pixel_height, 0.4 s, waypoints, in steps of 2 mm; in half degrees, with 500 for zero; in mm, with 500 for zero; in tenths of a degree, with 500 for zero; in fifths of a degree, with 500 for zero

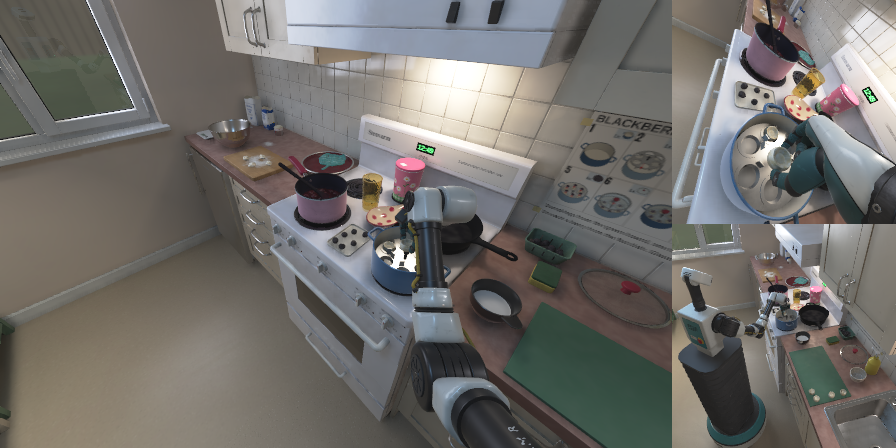R 200 496 542, 0 100 -1, -24 1 97, 18, tips 15 24 124, 15 70 125, 7 44 67, -10 41 59, -21 40 54. Base. Head 2 38. Camera 1564, 0 62 79, 100 0 0

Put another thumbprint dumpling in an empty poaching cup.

R389237534500483501485t501504500i501496500m500500500r500500500l500500501 B500500500
